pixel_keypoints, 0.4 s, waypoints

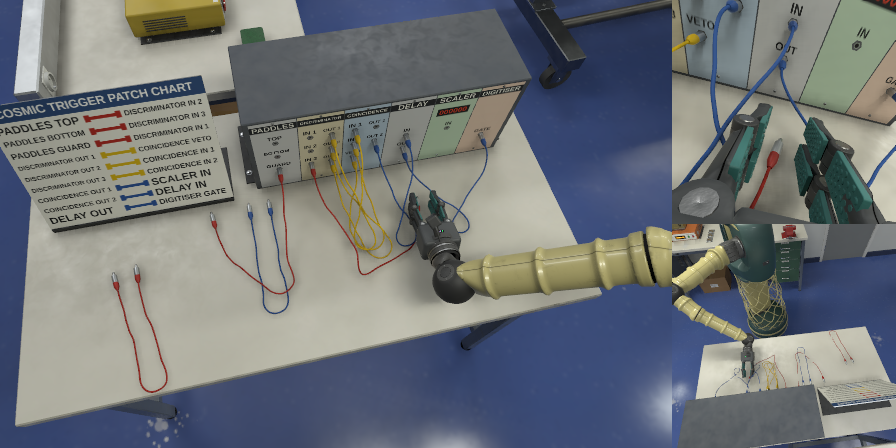R 203 -45 1071, -14 -69 71, 99 -11 8, 36. Camera 989, 2 -44 -90

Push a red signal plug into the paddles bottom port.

R599523515574471514592468513
